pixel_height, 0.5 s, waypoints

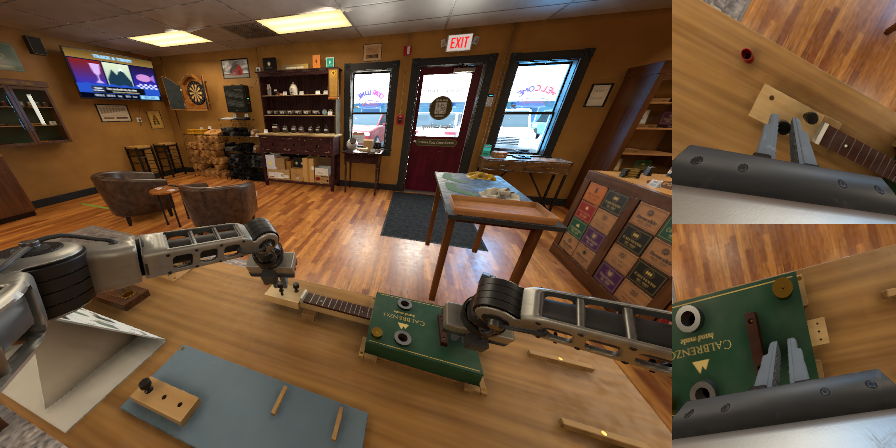R 284 456 346, 13 91 40, 95 0 -31, 12. L -156 428 492, 2 93 36, 100 0 -5, 16. Base. Camera 518, 0 44 90, 100 0 0

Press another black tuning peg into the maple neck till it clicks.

R459336060500500500500 L280286076500500500484 B500500500
